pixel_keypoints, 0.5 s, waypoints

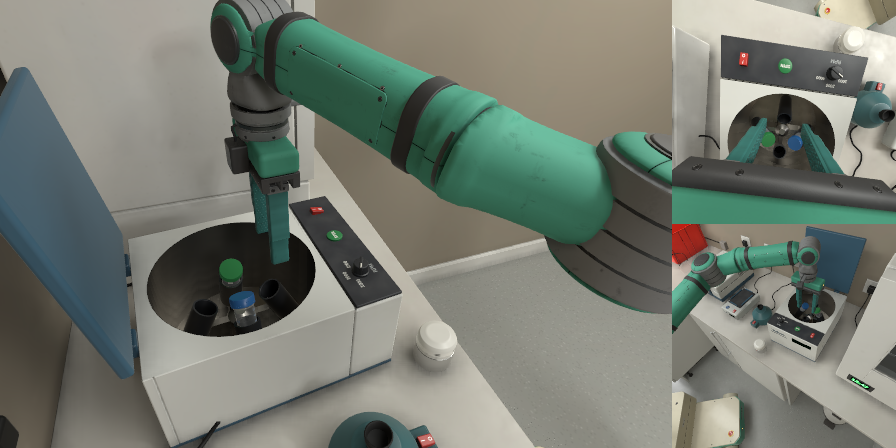R -93 21 593, -3 80 60, 42 55 -72, 64. Camera 576, 3 -80 -59

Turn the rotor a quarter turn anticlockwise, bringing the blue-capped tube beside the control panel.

R432508610430572593445624602
